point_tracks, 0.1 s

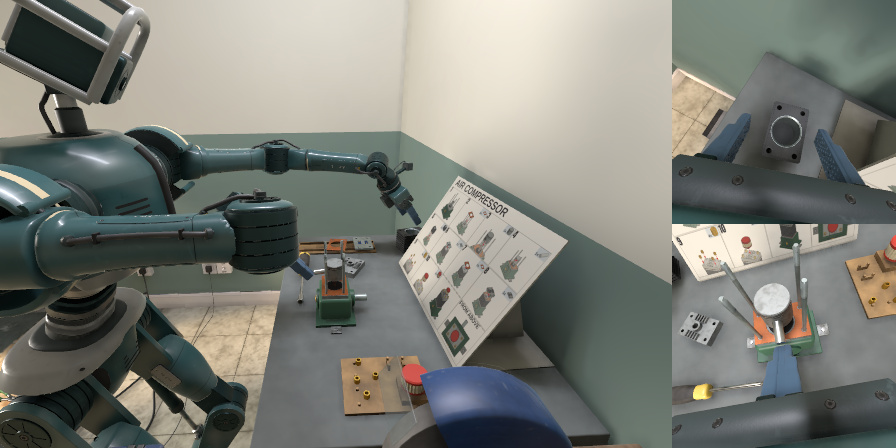R -66 111 762, 67 67 33, 8 38 -92, 0. L 233 -26 1068, 55 68 48, 32 37 -87, 78. Base. Camera 497, -1 -93 -38
0: (266.8, 237.4, 0.722)
1: (305.9, 269.9, 0.771)
2: (305.9, 274.5, 0.752)
10: (390.8, 187.0, 1.010)
11: (416.9, 220.4, 1.025)
12: (401.1, 209.6, 1.111)
base: (0.000, 0.000, 0.000)

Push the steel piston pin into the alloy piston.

0: (269.2, 236.6, 0.721)
1: (308.2, 269.1, 0.770)
2: (308.3, 273.7, 0.752)
10: (390.9, 187.0, 1.010)
11: (416.9, 220.5, 1.025)
12: (401.1, 209.7, 1.111)
